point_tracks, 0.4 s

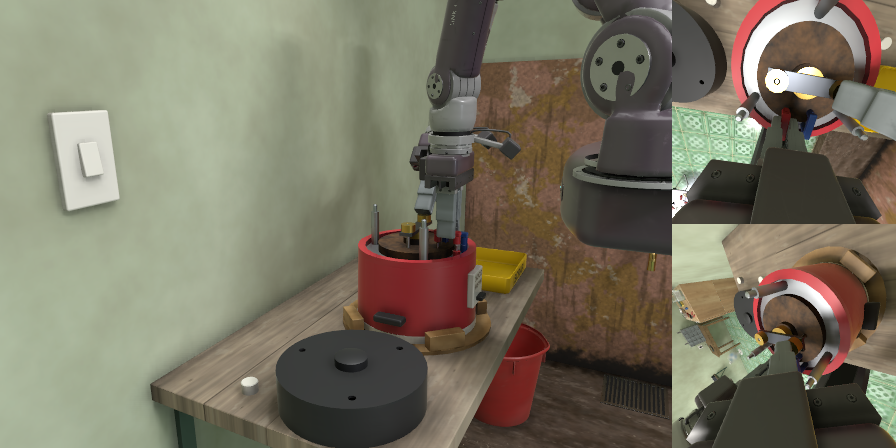R 155 -31 902, -30 89 -34, 41 44 80, 0. L 181 8 831, 2 97 26, 51 -24 83, 10. Base. Camera 402, -3 -97 -25
0: (439.3, 147.3, 0.942)
1: (421.8, 202.4, 0.894)
2: (425.0, 207.8, 0.910)
10: (449.8, 153.3, 0.800)
11: (450.2, 225.5, 0.844)
12: (444.0, 230.1, 0.819)
base: (0.000, 0.000, 0.000)

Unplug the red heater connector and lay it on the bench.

0: (439.0, 150.3, 0.942)
1: (422.0, 206.1, 0.895)
2: (425.2, 211.3, 0.911)
10: (448.7, 153.8, 0.800)
11: (448.2, 226.7, 0.839)
12: (444.1, 229.7, 0.823)
